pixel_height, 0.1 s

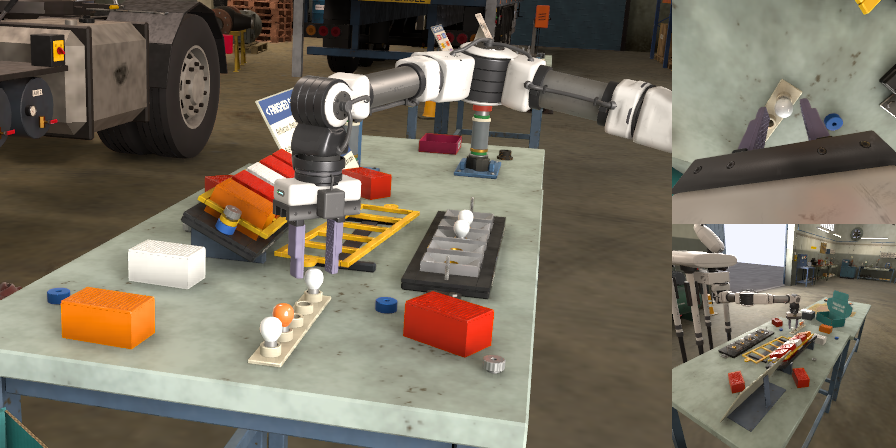R -13 374 1198, 0 100 -1, 85 1 53, 44. Base. Camera 427, 1 25 97, 100 -4 0

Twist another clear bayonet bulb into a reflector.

R313273042 B500500500
